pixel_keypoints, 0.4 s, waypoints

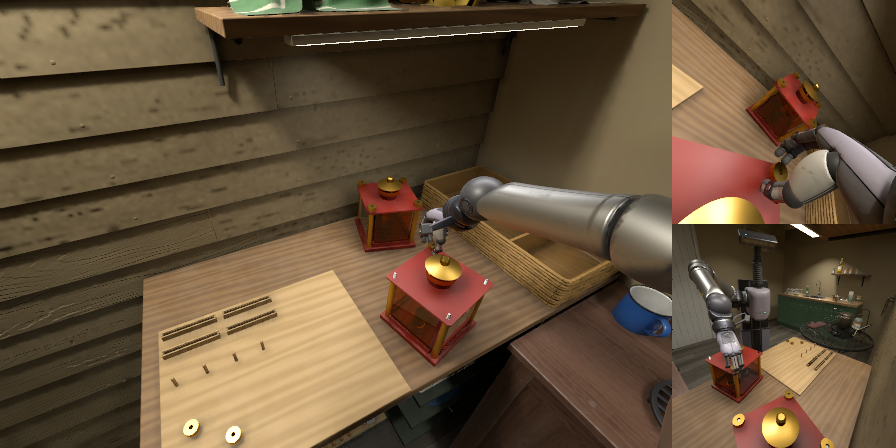R 207 45 657, 1 80 60, -14 -59 80, 31, tips 13 17 104, 20 61 105, 5 61 105, -8 34 55. Base. Camera 594, 0 -79 -61

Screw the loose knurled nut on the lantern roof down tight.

R608458497606533516586523483t500505500i500496500m500496500r500500501 B500500500
